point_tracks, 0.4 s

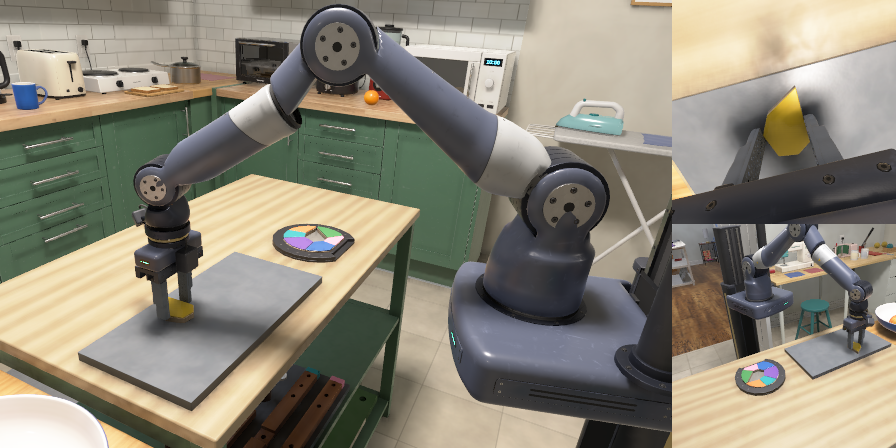R -279 137 824, -6 92 40, 39 -34 86, 46. Base. Camera 1306, 6 -92 -40
0: (168.1, 239.9, 0.777)
1: (160.1, 312.1, 0.796)
2: (186.0, 293.5, 0.852)
base: (0.000, 0.000, 0.000)

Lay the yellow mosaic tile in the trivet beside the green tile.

0: (167.9, 236.6, 0.774)
1: (162.1, 307.8, 0.797)
2: (184.3, 291.9, 0.846)
